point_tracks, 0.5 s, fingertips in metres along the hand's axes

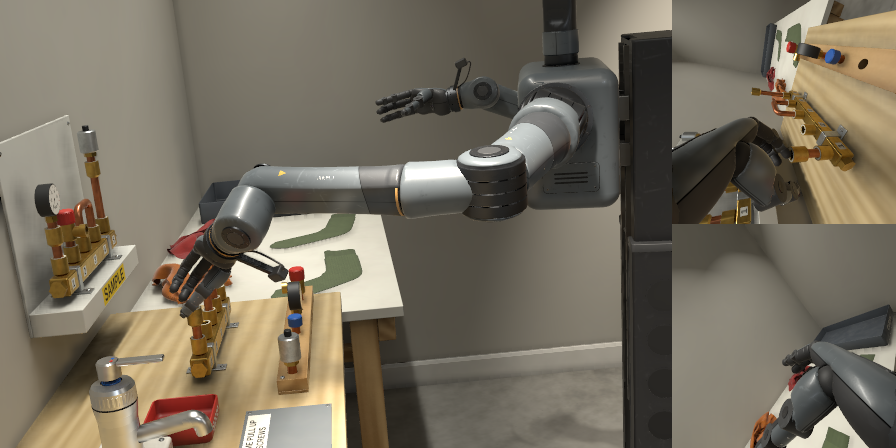R 140 -280 2020, -86 39 -33, -44 -23 87, 96, tips 17 -13 122, 29 106 123, 6 107 125, -18 107 121. L -235 127 1335, -58 79 21, 5 29 -96, 34, tips 17 -22 124, 26 -72 125, 6 -72 125, -15 -71 121. Base. Camera 579, -10 -96 -25
0: (432.9, 91.3, 2.059)
1: (404.7, 110.7, 1.970)
2: (380.9, 105.5, 2.070)
3 thumb: (0.017, -0.013, 0.122)
4 index: (0.029, 0.106, 0.123)
5 middle: (0.006, 0.107, 0.125)
6 ring: (-0.018, 0.107, 0.121)
10: (230.0, 243.1, 1.310)
11: (186.9, 308.1, 1.309)
12: (190.8, 295.5, 1.361)
13 thumb: (0.017, -0.022, 0.124)
14 index: (0.026, -0.072, 0.125)
15 middle: (0.006, -0.072, 0.125)
16 ring: (-0.015, -0.071, 0.121)
base: (0.000, 0.000, 0.000)

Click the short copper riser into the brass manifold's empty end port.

0: (432.9, 91.3, 2.060)
1: (404.7, 110.7, 1.970)
2: (380.9, 105.5, 2.071)
10: (229.9, 258.0, 1.313)
11: (188.2, 323.7, 1.313)
12: (192.3, 310.5, 1.365)
16 ring: (-0.015, -0.072, 0.121)
